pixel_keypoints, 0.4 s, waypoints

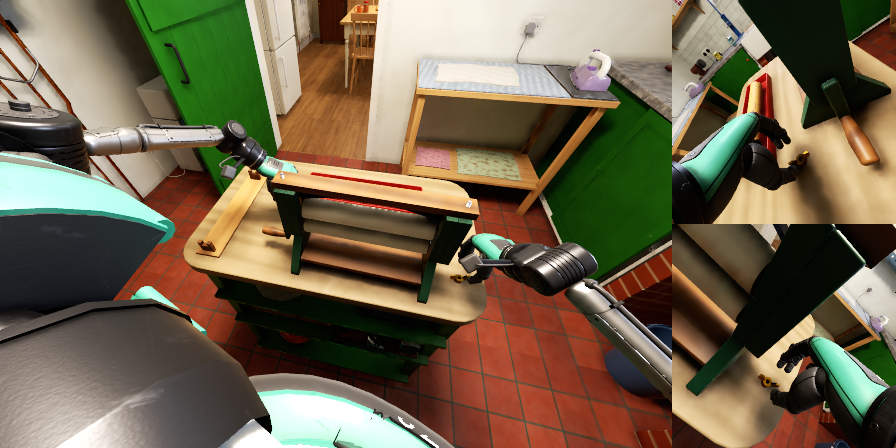R 299 101 563, 2 62 78, 6 -78 62, 34, tips 14 22 125, 24 71 126, 7 71 125, -10 40 66, -22 39 59. L -134 -65 719, 6 66 75, -100 2 7, 34, tips 15 -22 125, 23 -71 125, 7 -71 125, -10 -40 66, -22 -40 59. Base. Head 32 47. Camera 561, -2 -66 -75

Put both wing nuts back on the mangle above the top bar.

R644541589624594581619567569t500500500r500500500l500500500 L449432576447484553467482554t500500500i500500500m500501500r500500500l500500500 B500500500
